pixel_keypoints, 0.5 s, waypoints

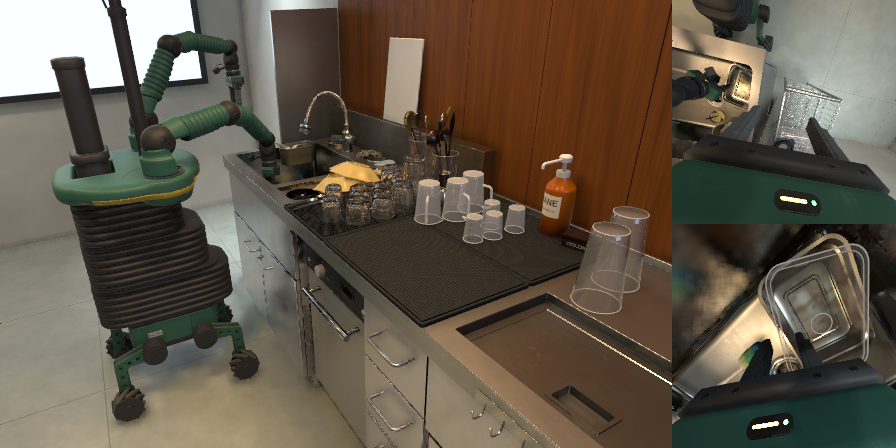R -290 -129 2145, 4 91 41, 2 -41 91, 41. L -464 -548 2211, 4 91 41, -45 -34 82, 80. Base. Camera 835, -4 -91 -41

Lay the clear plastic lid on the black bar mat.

R433423502435463502437456502 L397285500 B500500500
